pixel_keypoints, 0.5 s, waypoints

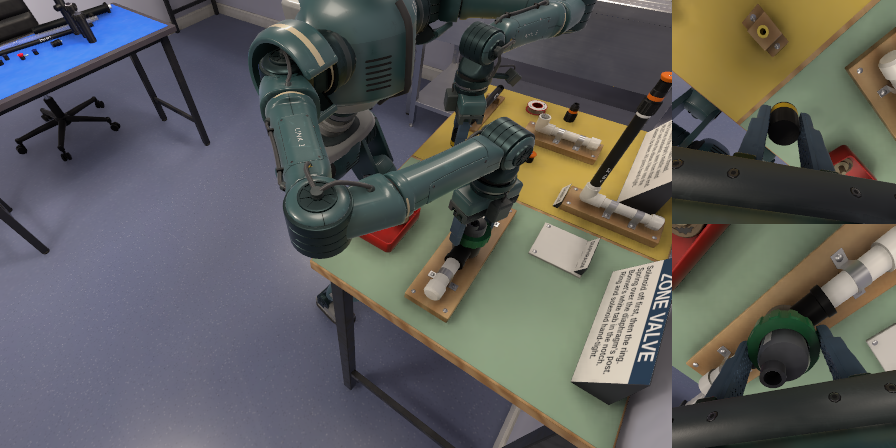R 261 13 697, 5 63 77, 90 -36 23, 68. L 277 -196 821, 6 63 77, -7 77 -63, 29. Base. Camera 638, -6 -63 -77

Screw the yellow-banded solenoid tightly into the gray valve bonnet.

R651442500613508519655509481 L632297500621374511620365489
